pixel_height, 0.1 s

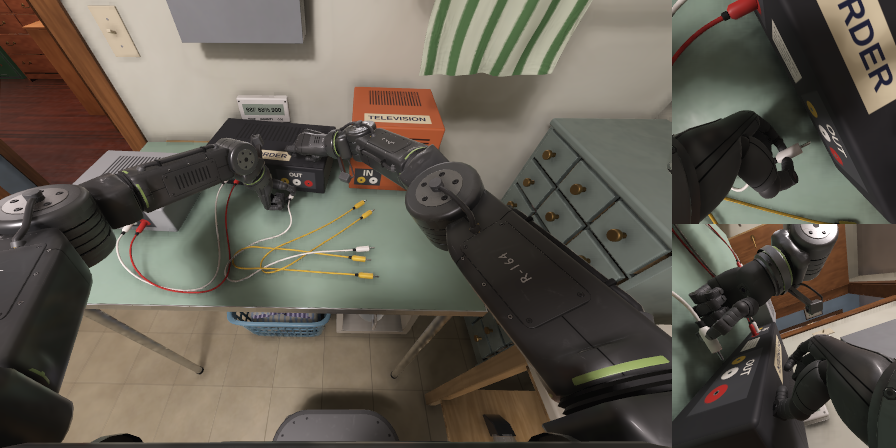R -94 427 588, -37 78 50, -90 -43 -1, 11, tips 11 24 90, 14 58 91, 5 37 62, -8 34 55, -18 33 50. L -113 495 507, 84 51 18, 53 -84 -9, 3, tips 15 -27 90, 15 -48 91, 5 -38 52, -9 -36 47, -18 -35 43. Base. Head 0 50. Camera 529, 0 77 64, 100 0 0

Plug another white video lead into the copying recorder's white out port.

R300160094499500502510t513491501i500500500m500500500r500500499l500500499 L294195034499499500497t500493496i501506497m500500500r500500500l500500500 B500500500 E500500
